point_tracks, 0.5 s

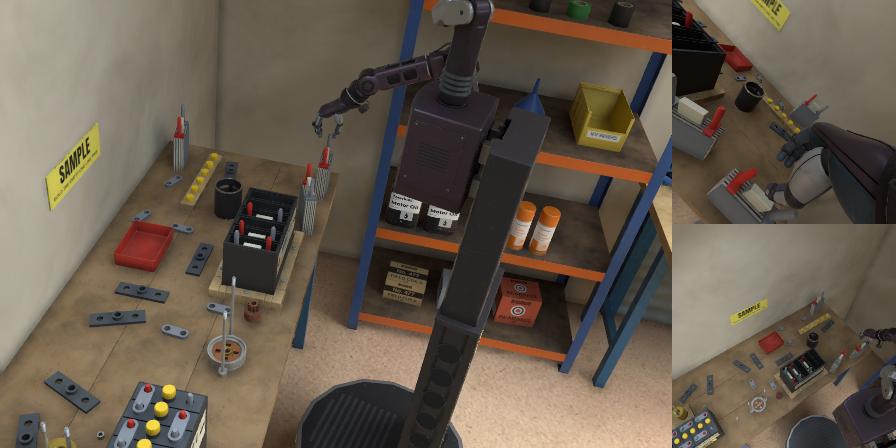R -26 -265 2057, -13 80 59, -99 -12 -5, 28, tips 12 19 104, 18 59 105, 3 60 105, -11 60 102, -23 62 92. Base. Camera 2011, 13 -79 -59
0: (331.2, 96.4, 1.986)
1: (334.3, 134.2, 2.058)
2: (318.2, 132.1, 2.056)
3: (0.012, 0.019, 0.104)
4: (0.018, 0.059, 0.105)
5: (0.003, 0.060, 0.105)
6: (-0.011, 0.060, 0.102)
7: (-0.023, 0.062, 0.092)
base: (0.000, 0.000, 0.000)

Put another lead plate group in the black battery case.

0: (332.5, 98.5, 2.005)
1: (335.4, 136.2, 2.076)
2: (319.5, 133.6, 2.076)
3: (0.013, 0.019, 0.104)
6: (-0.011, 0.059, 0.102)
7: (-0.023, 0.061, 0.091)
